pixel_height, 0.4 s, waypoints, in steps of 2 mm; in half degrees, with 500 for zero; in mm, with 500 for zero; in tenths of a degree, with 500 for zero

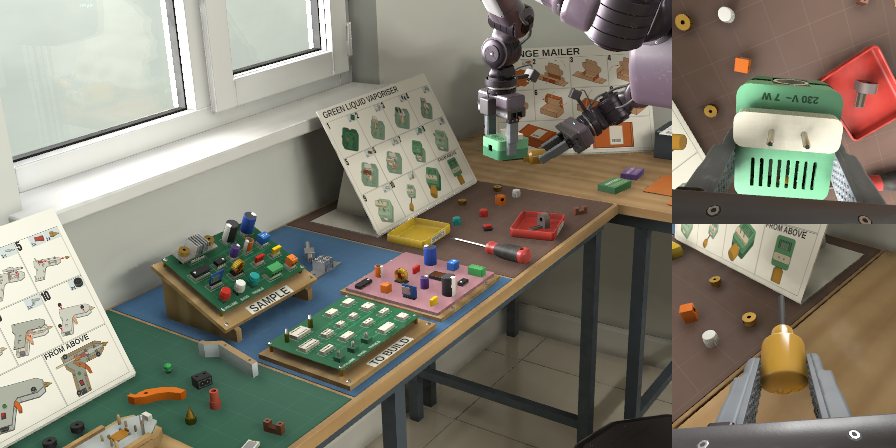R 464 672 2159, -87 49 -11, -13 -1 99, 35. L 326 574 1929, 0 100 0, 43 0 -90, 66. Base. Camera 1478, -2 36 93, 100 6 0

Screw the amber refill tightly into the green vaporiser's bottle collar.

R565137442497468506491 L500145452500500500490 B500500500
